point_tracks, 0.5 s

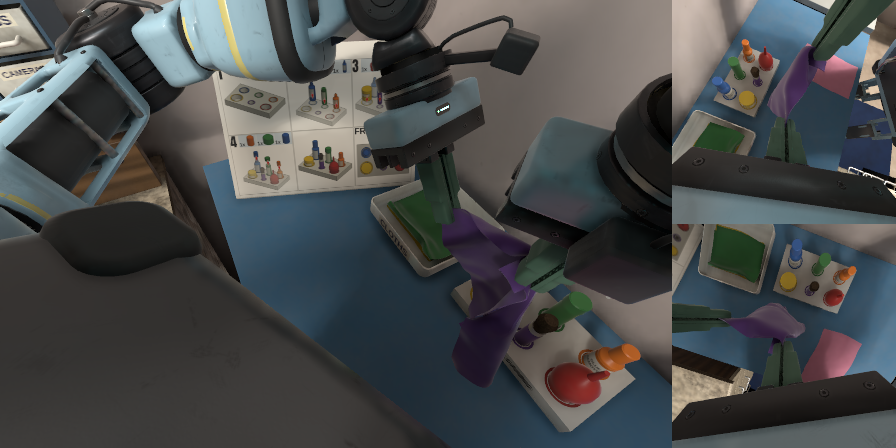R 163 40 237, 8 50 86, 85 41 -32, 2. L 122 -15 323, 35 86 36, -80 48 -36, 2. Base. Head 36 52. Camera 480, 0 -62 -79
0: (672.9, 179.0, 0.133)
1: (522.6, 265.9, 0.240)
2: (551.6, 278.5, 0.233)
10: (418.6, 98.3, 0.280)
11: (439.0, 213.6, 0.319)
12: (452.0, 204.5, 0.327)
base: (0.000, 0.000, 0.000)
head: (0.629, 0.908)

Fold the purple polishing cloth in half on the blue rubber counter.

0: (653.9, 166.5, 0.142)
1: (511.7, 261.3, 0.247)
2: (537.2, 266.2, 0.244)
10: (423.6, 74.1, 0.269)
11: (428.6, 194.2, 0.324)
12: (441.6, 186.8, 0.331)
head: (0.627, 0.908)
